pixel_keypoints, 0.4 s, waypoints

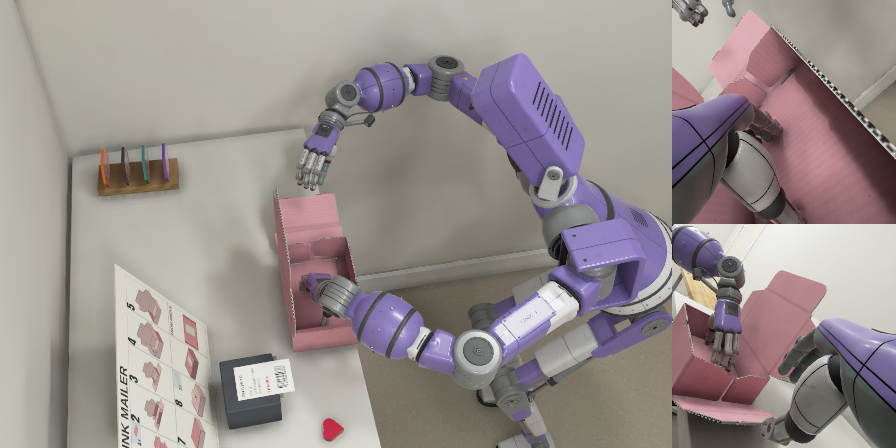R -47 -99 1958, -23 93 28, -31 20 -93, 50, tips 15 14 124, 21 79 125, 4 79 125, -12 80 122. L -40 191 1866, -23 64 73, 17 77 -62, 96, tips 14 14 122, 21 -106 124, 4 -106 125, -13 -107 122. Base. Camera 1559, 1 -65 -76

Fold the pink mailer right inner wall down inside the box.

R481348510477419510470427506t500500500i500501500m500500500r500501500 L492583504485659505477600503t503496502i500500500m501500500r500500500 B500500500
